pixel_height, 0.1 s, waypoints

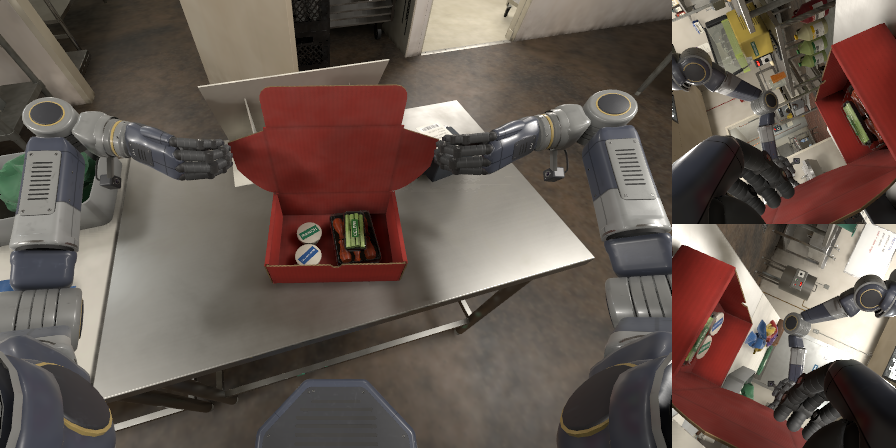R 210 378 433, -78 31 54, -57 0 -82, 37, tips 15 21 124, 21 73 125, 4 73 125, -12 72 122, -28 75 109. L -218 379 423, 76 31 57, -60 0 80, 36, tips 15 -21 124, 21 -72 125, 4 -72 125, -13 -73 122, -27 -75 109. Base. Head 0 55. Camera 604, 0 82 57, 100 0 0

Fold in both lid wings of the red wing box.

R440148222500501500496t500502500i500498500m500499500r500498500l500499500 L225152221499500500495t500498500i500502500m500502500r500501500l500502500 B500500500 E502498
